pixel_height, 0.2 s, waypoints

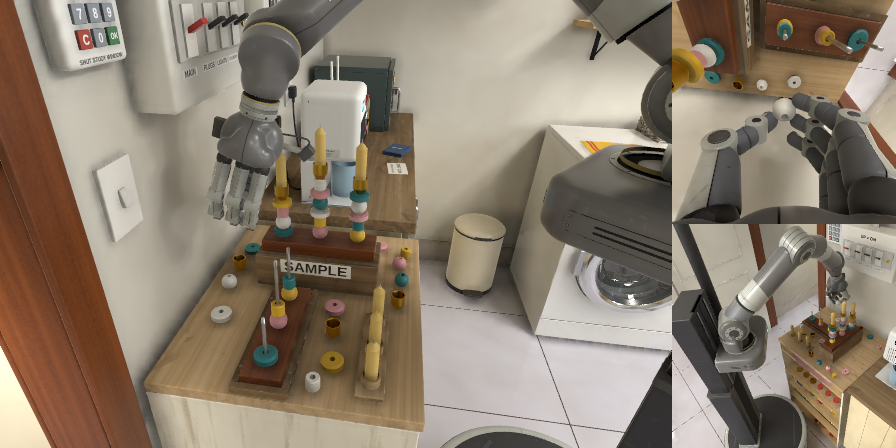R -166 341 663, -26 97 0, -7 -2 -100, 16, tips 0 -21 175, 30 18 178, 0 18 178, -30 16 176. Base. Camera 564, 1 48 87, 100 -2 0

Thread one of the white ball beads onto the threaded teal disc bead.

R240229214501487497486t500507498i500494498m500496499r500500500 B500500500
